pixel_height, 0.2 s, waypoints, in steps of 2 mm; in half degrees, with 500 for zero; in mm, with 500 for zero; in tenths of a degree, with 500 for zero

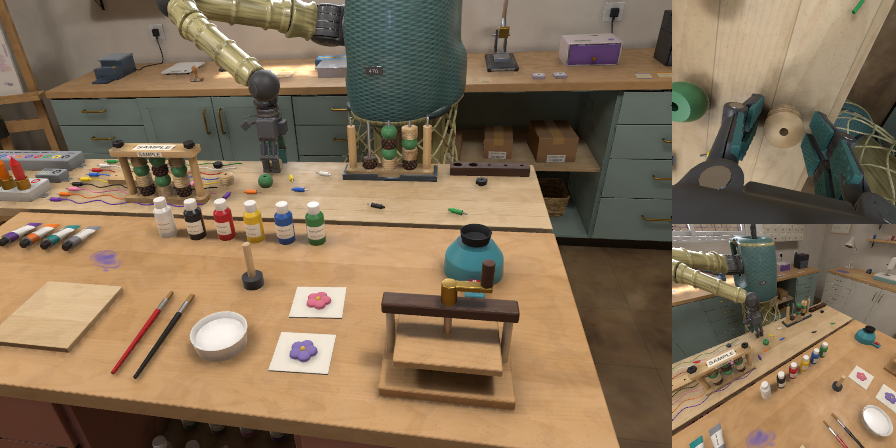R -228 603 1393, 0 100 0, 20 0 98, 58. Base. Camera 1467, -4 51 86, 100 7 0

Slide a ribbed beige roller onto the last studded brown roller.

R274161433500499500460 B500500500
